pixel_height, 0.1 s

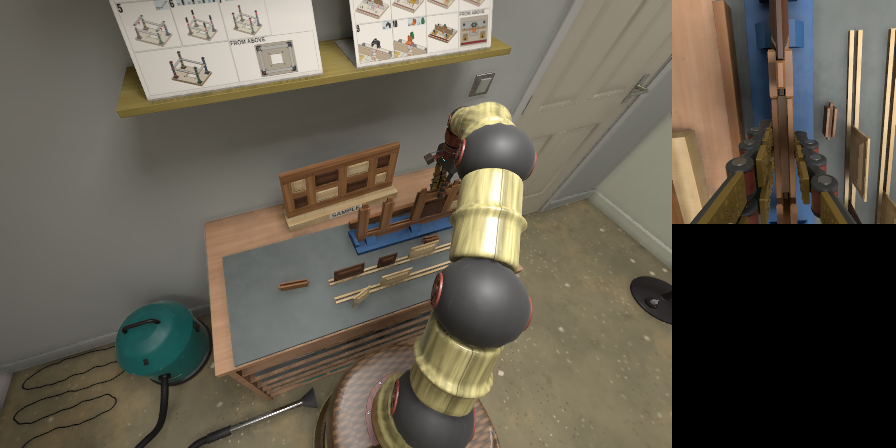R 369 738 724, 3 100 0, 32 -1 -95, 17. Camera 945, 0 79 61, 100 0 0

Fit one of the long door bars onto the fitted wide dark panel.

R436195180500500502492
